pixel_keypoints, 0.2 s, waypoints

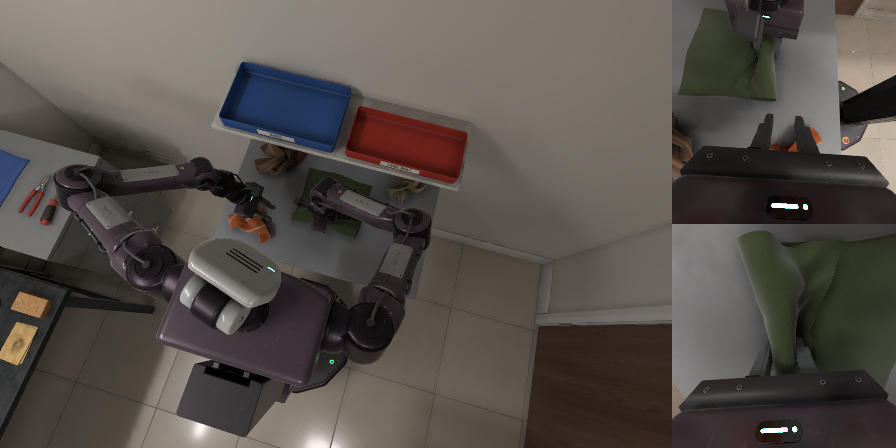R -41 -9 1321, 3 21 98, 29 -94 19, 30. L -227 -40 1236, 55 39 74, -29 92 -27, 30. Base. Camera 2041, 0 -28 -96

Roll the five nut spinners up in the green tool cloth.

R486483501487502502490488500 L407458500
